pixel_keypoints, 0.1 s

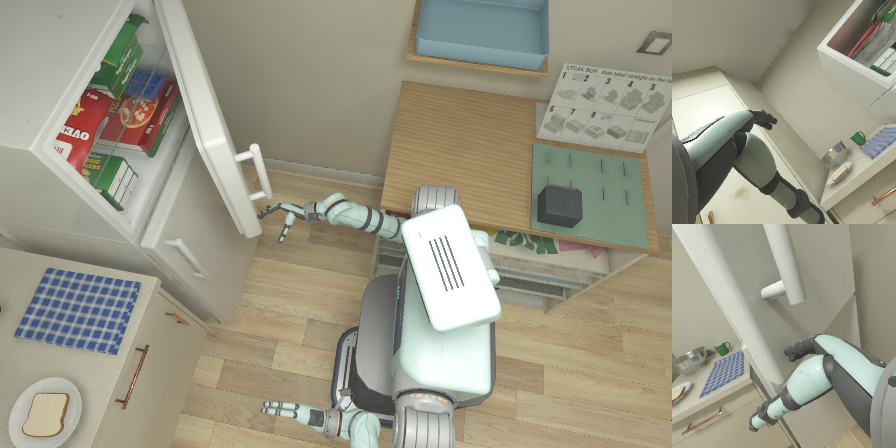R -187 10 1238, -71 69 12, -63 -70 35, 81, tips 13 -11 103, 18 90 104, 4 89 106. L -137 449 1046, -87 10 48, 48 44 76, 81, tips 13 26 94, 17 -104 94, 4 -104 95. Base. Camera 2250, -1 -44 -90

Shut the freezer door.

R445466496426528496407496493t500500501i501500500m500500500 L485783500t500500500 B500500500
